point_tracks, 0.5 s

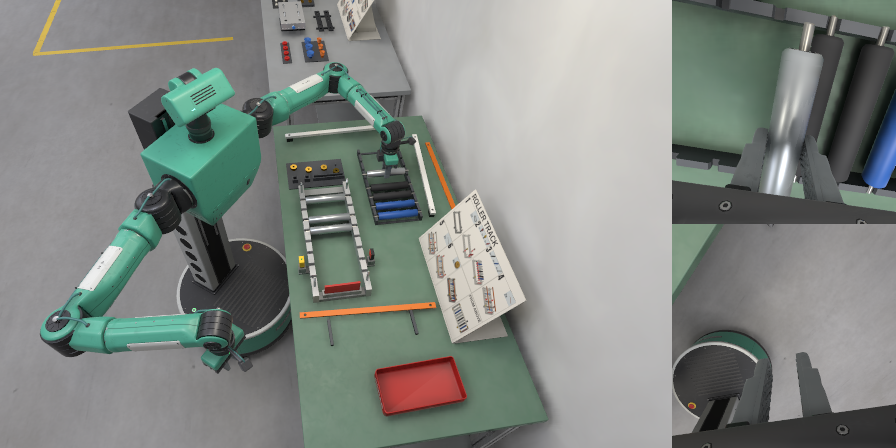R -283 366 1165, -3 60 80, -51 67 -53, 22. L 202 -210 1764, -3 60 80, 15 79 -59, 29. Base. Camera 1350, 3 -61 -80
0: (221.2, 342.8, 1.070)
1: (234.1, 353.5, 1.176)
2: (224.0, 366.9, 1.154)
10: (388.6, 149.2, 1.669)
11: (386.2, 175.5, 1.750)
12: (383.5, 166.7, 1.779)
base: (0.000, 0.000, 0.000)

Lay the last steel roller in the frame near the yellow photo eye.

0: (221.2, 343.2, 1.069)
1: (234.2, 353.8, 1.176)
2: (224.1, 367.2, 1.154)
10: (375.6, 167.8, 1.589)
11: (372.9, 191.6, 1.678)
12: (371.8, 187.7, 1.690)
